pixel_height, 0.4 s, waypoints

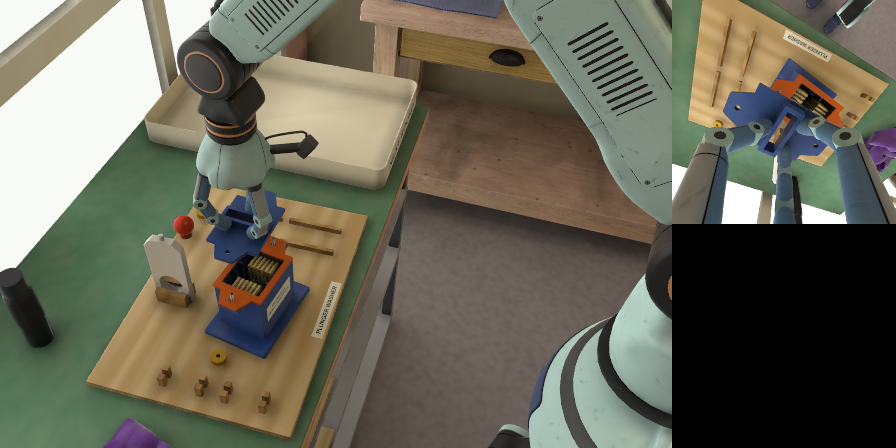R -119 644 629, 0 100 0, -36 0 -93, 31, tips 0 -23 147, 20 12 147, -20 12 147. Base. Camera 814, 1 72 69, 100 -1 0

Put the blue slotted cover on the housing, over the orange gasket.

R247251150500508499485t500511496i495493498m505494498
